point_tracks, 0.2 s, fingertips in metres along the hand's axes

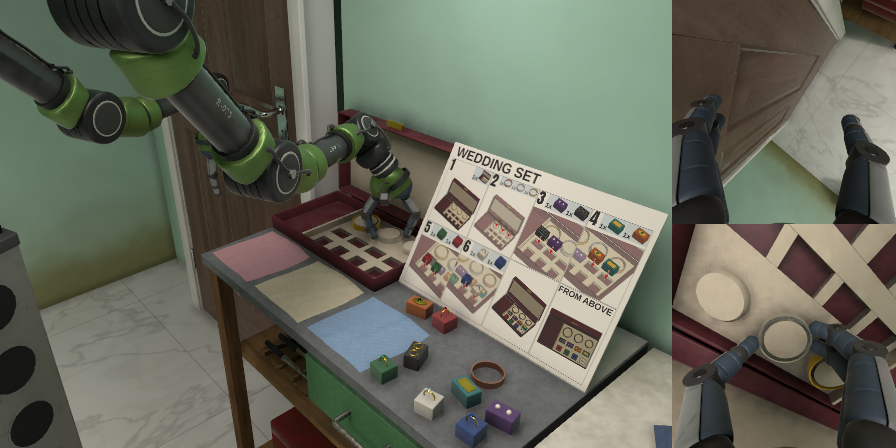R 121 15 1396, 3 88 47, -99 -5 15, 55, tips 0 -36 145, 12 35 147, -12 37 147. L -273 -143 1637, 27 57 77, -43 79 -43, 126, tips 0 75 145, 12 -74 147, -12 -74 147. Camera 1514, -4 -88 -47
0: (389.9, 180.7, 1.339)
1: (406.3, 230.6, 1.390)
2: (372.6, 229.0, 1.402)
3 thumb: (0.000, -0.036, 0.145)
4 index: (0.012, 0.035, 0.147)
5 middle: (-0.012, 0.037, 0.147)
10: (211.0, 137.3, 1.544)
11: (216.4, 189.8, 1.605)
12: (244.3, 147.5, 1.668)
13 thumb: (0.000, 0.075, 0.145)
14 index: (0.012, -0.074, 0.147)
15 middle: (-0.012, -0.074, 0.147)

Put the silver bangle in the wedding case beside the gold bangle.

0: (389.9, 180.7, 1.339)
1: (407.0, 230.6, 1.390)
2: (372.0, 228.9, 1.402)
3 thumb: (0.000, -0.038, 0.145)
4 index: (0.012, 0.037, 0.147)
5 middle: (-0.012, 0.039, 0.147)
10: (211.0, 137.3, 1.543)
11: (216.4, 189.8, 1.605)
12: (244.3, 147.5, 1.668)
